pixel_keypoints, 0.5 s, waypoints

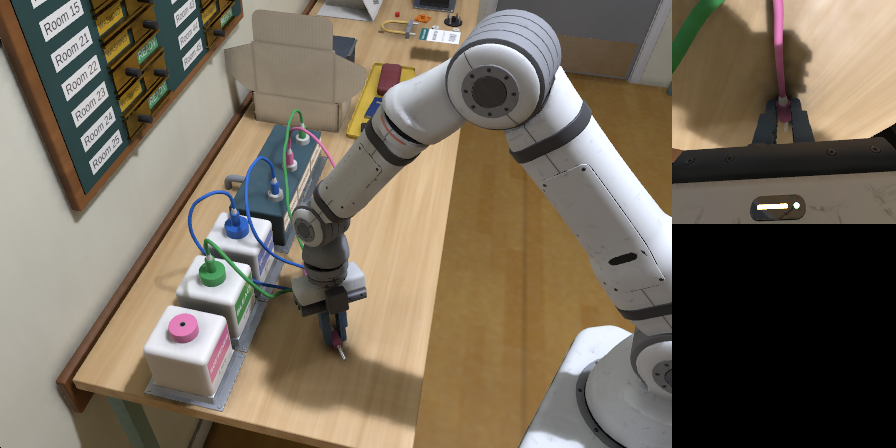R -2 188 971, 9 87 48, 93 -25 28, 14. Camera 825, 1 -72 -69

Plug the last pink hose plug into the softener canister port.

R497502276479572344492566342
